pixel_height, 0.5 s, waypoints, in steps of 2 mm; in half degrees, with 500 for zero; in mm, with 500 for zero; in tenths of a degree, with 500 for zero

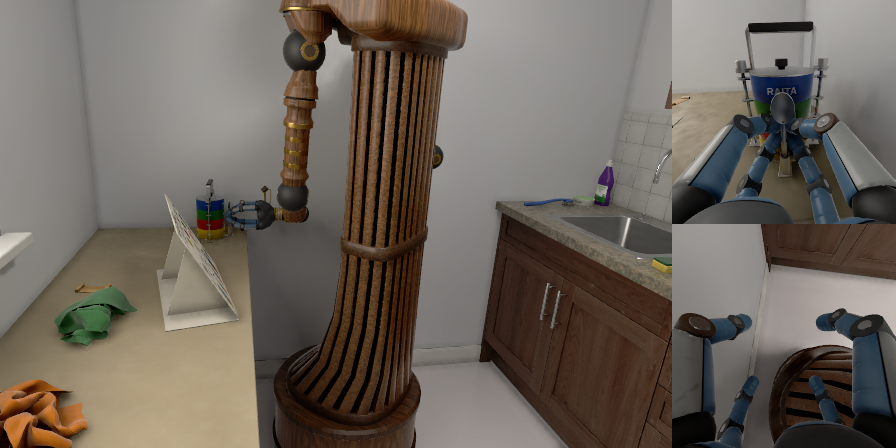R 260 796 1932, 54 83 15, -34 37 -86, 126, tips 0 -73 179, 73 0 179, 0 73 179, -73 0 179. L -406 559 1844, -99 5 -14, -13 -69 71, 13, tips 0 16 178, 17 -2 178, 2 -16 178, -16 2 177. Base. Camera 1447, 1 30 95, 100 -5 0

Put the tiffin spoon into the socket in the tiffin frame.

R384267325500500500499i500500500m500499499r500500500 L238214446500500501528t500517501i517502501m498483500r481498501 B501500500
